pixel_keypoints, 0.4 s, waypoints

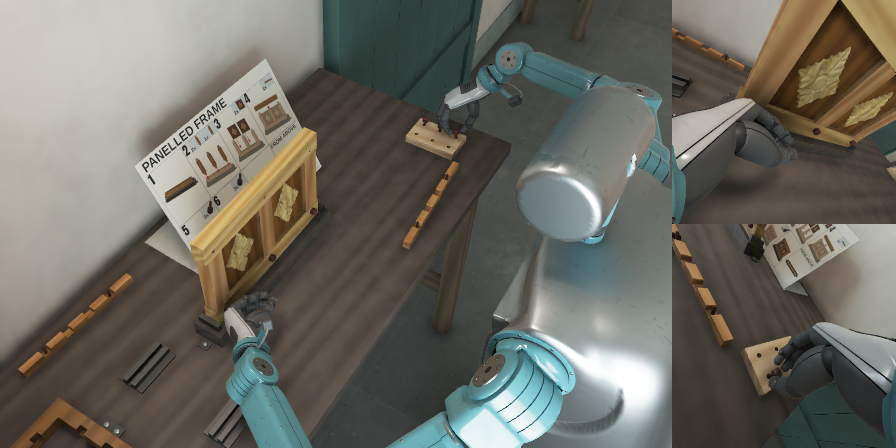R 287 -228 1773, 0 65 76, -100 -3 3, 18, tips 15 30 124, 24 64 125, 7 63 125. L -132 146 1426, 50 -40 77, 86 21 -46, 4, tips 16 -37 125, 21 -56 125, 4 -55 126. Base. Camera 1239, 0 -65 -76

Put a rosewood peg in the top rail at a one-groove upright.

R625300502625358502612359502t500503500i500496500m500496500 L387656501432611500420606502t500500500i500500501m501496500 B500500500
